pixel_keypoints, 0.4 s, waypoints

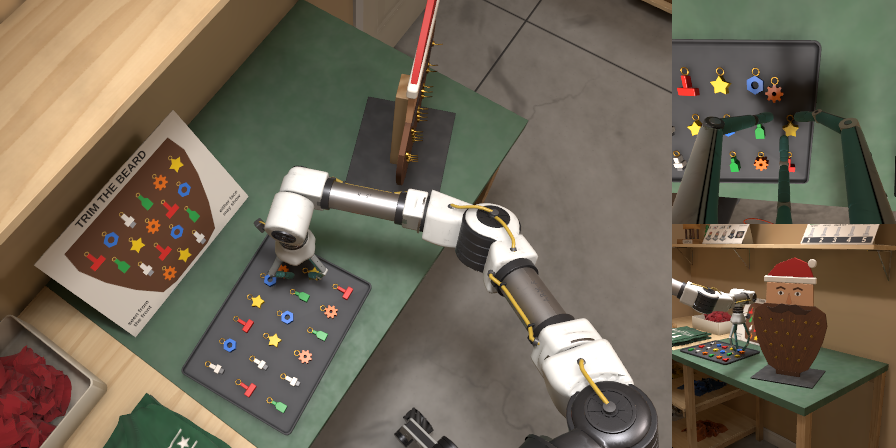R -79 102 1440, 3 38 92, 85 -49 18, 37, tips 0 -25 199, 21 12 200, -21 12 200. Base. Camera 1415, -3 -38 -93

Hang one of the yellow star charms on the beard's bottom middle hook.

R472542502464580501487557502t500499500i500500500m500500500
